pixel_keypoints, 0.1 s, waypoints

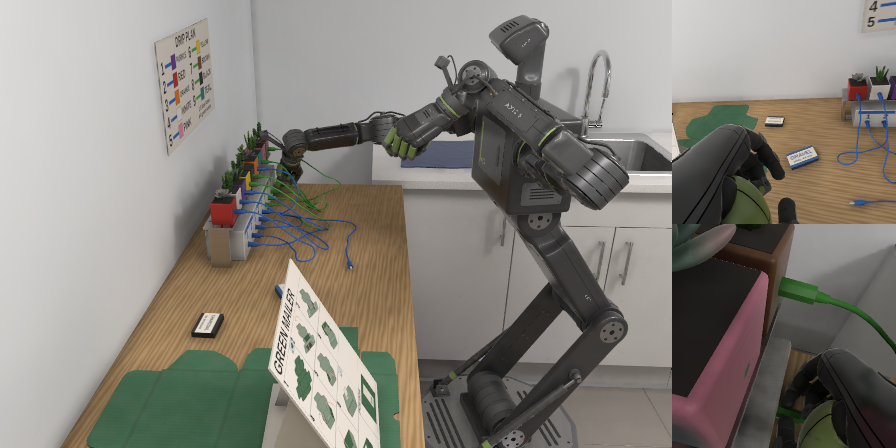R -193 -115 2066, -40 85 35, 19 -30 94, 0, tips 15 36 105, 19 57 108, 7 45 63, -10 43 56, -22 42 51. L 143 -145 1356, -17 66 73, 92 -17 36, 9, tips 17 -30 106, 18 -64 107, 7 -44 74, -10 -40 66, -22 -39 59. Base. Camera 764, -1 -91 -41

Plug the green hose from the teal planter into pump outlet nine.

R451396499436446498438444499t507522486i504478483m500500500r499500500l500500500 L580331500570397499561399501t500501500i499499500m500500500r500500500l501500498 B500500501
